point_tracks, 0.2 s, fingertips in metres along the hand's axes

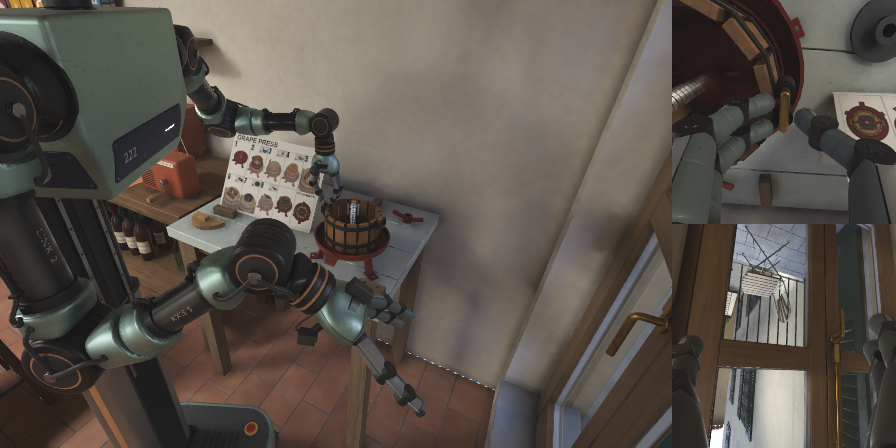R 95 174 488, 77 59 26, 5 -46 88, 126, tips 0 -75 146, 12 74 147, -12 74 147. L -31 -84 1140, 1 85 52, -88 -24 41, 16, tips 0 17 145, 12 -16 146, -12 -16 147. Base. Camera 730, 2 -85 -53
0: (337.2, 305.6, 0.456)
1: (413.0, 401.4, 0.423)
2: (399.6, 315.2, 0.552)
3 thumb: (0.000, -0.075, 0.146)
4 index: (0.012, 0.074, 0.147)
5 middle: (-0.012, 0.074, 0.147)
10: (324.4, 160.3, 1.078)
11: (320.3, 195.1, 1.148)
12: (330.2, 197.5, 1.133)
13 thumb: (0.000, 0.017, 0.145)
14 index: (0.012, -0.016, 0.146)
15 middle: (-0.012, -0.016, 0.147)
base: (0.000, 0.000, 0.000)

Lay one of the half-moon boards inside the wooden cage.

0: (337.3, 305.5, 0.456)
1: (413.1, 401.3, 0.423)
2: (399.7, 315.2, 0.553)
10: (324.4, 160.3, 1.078)
11: (319.8, 195.0, 1.148)
12: (330.8, 197.7, 1.132)
13 thumb: (0.000, 0.018, 0.145)
14 index: (0.012, -0.017, 0.147)
15 middle: (-0.012, -0.018, 0.147)
